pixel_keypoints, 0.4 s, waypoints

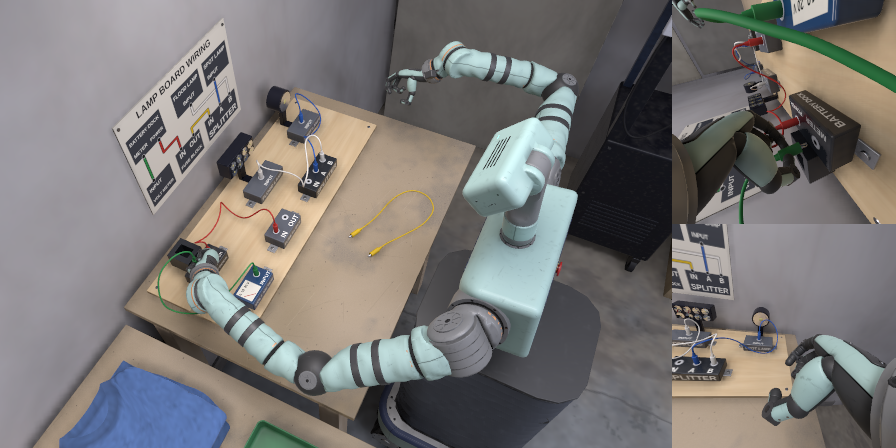R 163 -348 1513, -44 77 47, -63 -63 45, 24, tips 13 14 90, 14 64 91, 5 37 62. L -354 90 1354, -73 0 69, -47 73 -50, 3, tips 14 -27 90, 16 -46 92, 5 -39 52. Base. Camera 2120, 0 -58 -82

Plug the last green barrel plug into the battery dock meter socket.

R579255499561318501553308498t500500500i500500500m500500500 L387564509356561508361553505t502486494i502515489m500500499 B500500500
